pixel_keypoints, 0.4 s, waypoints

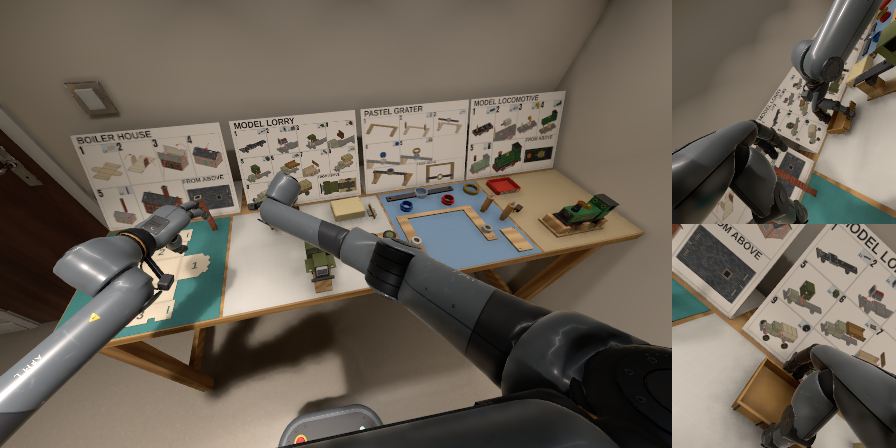R -174 -28 815, 0 67 74, -25 -72 65, 70, tips 16 3 124, 27 89 125, 6 89 125, -13 40 64. L -356 17 591, -15 20 97, -35 91 -24, 73, tips 17 -2 123, 28 -92 125, 6 -92 125, -13 -40 67. Base. Camera 609, 0 -67 -74

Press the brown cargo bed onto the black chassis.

R442442488450496496447473484t504546492i498476498m500478496r500500495 L331493500346537499366482502t499501500i500500500m500500500r500500500 B500500500
